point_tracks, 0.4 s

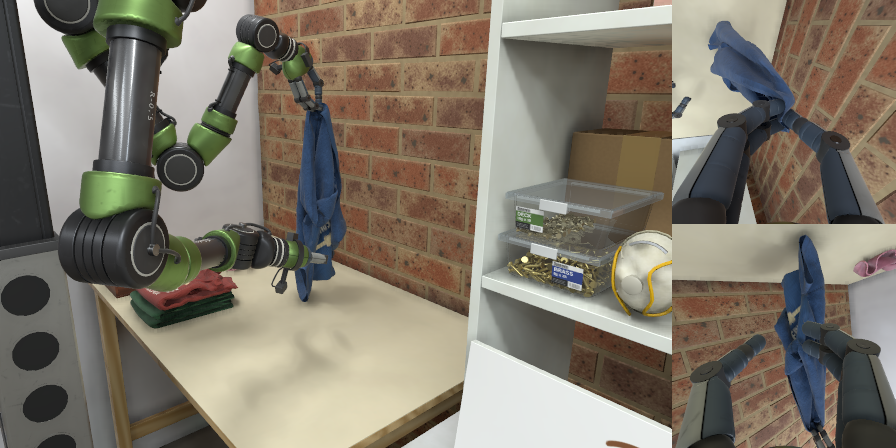R -68 74 1167, 26 8 96, -95 -15 27, 40, tips 0 -29 146, 12 28 146, -12 28 146. L -49 -304 1267, 39 75 54, 52 -66 54, 0, tips 0 5 146, 12 -6 147, -12 -4 147. Base. Camera 587, 0 -96 -27
0: (288.0, 253.2, 1.052)
1: (318.1, 256.7, 1.159)
2: (294.0, 252.3, 1.175)
3: (0.000, -0.029, 0.146)
4: (0.012, 0.028, 0.146)
5: (-0.012, 0.028, 0.146)
10: (295.0, 59.7, 1.203)
11: (317.8, 101.2, 1.273)
12: (313.5, 105.4, 1.262)
13: (0.000, 0.005, 0.146)
14: (0.012, -0.006, 0.147)
15: (-0.012, -0.004, 0.147)
base: (0.000, 0.000, 0.000)

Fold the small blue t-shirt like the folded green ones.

0: (287.9, 253.2, 1.052)
1: (318.1, 256.7, 1.159)
2: (293.9, 252.3, 1.175)
10: (294.9, 59.6, 1.203)
11: (317.8, 101.1, 1.273)
12: (313.5, 105.3, 1.262)
13: (0.000, -0.028, 0.123)
14: (0.012, 0.020, 0.132)
15: (-0.012, 0.022, 0.132)
